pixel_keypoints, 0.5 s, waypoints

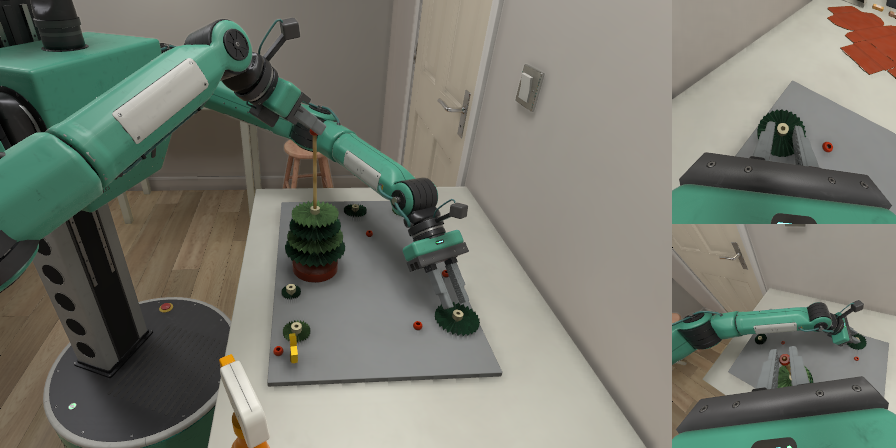R -39 -173 740, 60 31 74, 60 45 -67, 16. L 220 139 787, 32 92 -21, -89 22 -39, 27. Base. Camera 591, 2 -84 -55

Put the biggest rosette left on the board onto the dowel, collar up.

R431374570472413559482422565 L597537496611632497629622494 B500500500
